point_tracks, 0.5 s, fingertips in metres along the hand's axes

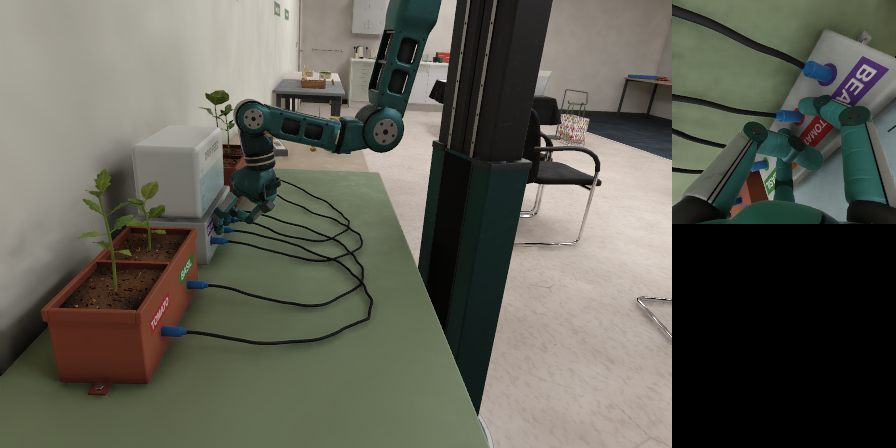R -227 7 1002, -53 77 35, -84 -52 -14, 39, tips 0 30 107, 23 13 152, -24 14 152. Base. Camera 434, 5 -93 -37
0: (255.2, 181.3, 0.960)
1: (240.9, 233.6, 1.006)
2: (216.5, 219.2, 0.998)
3 thumb: (0.000, 0.030, 0.107)
4 index: (0.023, 0.013, 0.152)
5 middle: (-0.024, 0.014, 0.152)
base: (0.000, 0.000, 0.000)

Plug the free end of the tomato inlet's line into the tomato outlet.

0: (258.4, 179.8, 0.959)
1: (243.3, 232.2, 1.005)
2: (218.3, 216.9, 0.996)
4 index: (0.025, 0.015, 0.155)
